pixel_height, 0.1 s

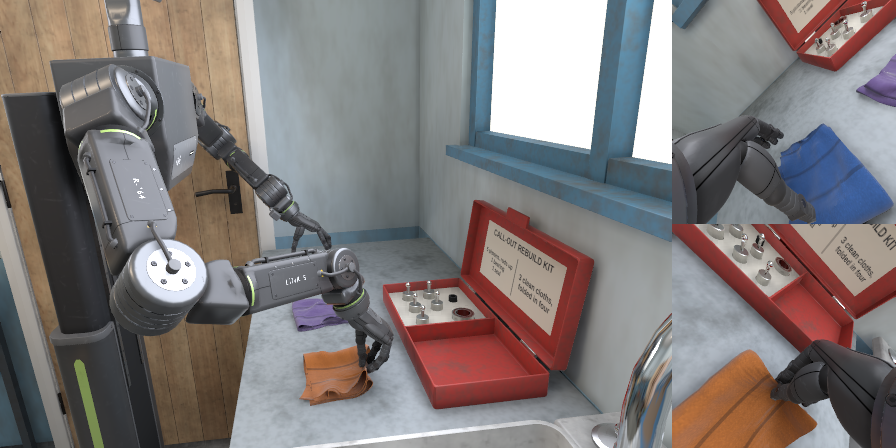R 34 477 713, -22 97 -2, 97 22 12, 0, tips 13 32 106, 17 45 106, 3 44 107, -10 39 102, -23 40 92. L -93 432 1199, 0 100 0, -99 0 -10, 81, tips 12 10 103, 18 -89 104, 3 -89 105, -11 -90 102, -23 -87 86. Base. Camera 514, -1 28 96, 100 5 0

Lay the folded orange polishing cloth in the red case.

R372356043499501504500t504533484i500481492m501489494r500500500l500500500 L310250081t500500500i500500500m500500500r500500500l500499500 B500500500
